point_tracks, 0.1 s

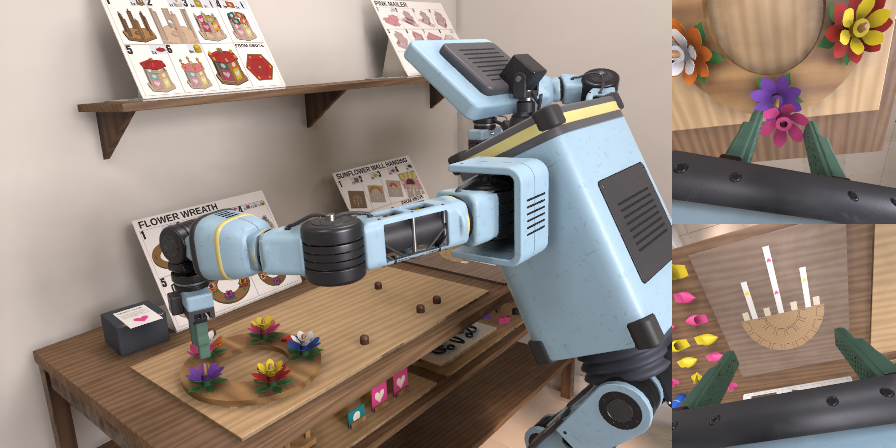R 448 -167 1749, 6 96 26, -69 23 -69, 110. L -257 231 1100, 7 96 26, 44 20 -87, 47. Base. Camera 600, -6 -96 -26
0: (483.9, 127.5, 1.718)
1: (494.6, 164.2, 1.793)
2: (472.4, 171.2, 1.704)
10: (191.4, 285.5, 1.069)
11: (203.9, 351.7, 1.071)
12: (195.5, 338.1, 1.129)
base: (0.000, 0.000, 0.000)

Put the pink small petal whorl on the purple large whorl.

0: (483.9, 127.4, 1.718)
1: (494.6, 164.1, 1.793)
2: (472.4, 171.1, 1.704)
10: (188.6, 286.4, 1.065)
11: (200.2, 351.7, 1.072)
12: (193.3, 340.4, 1.120)
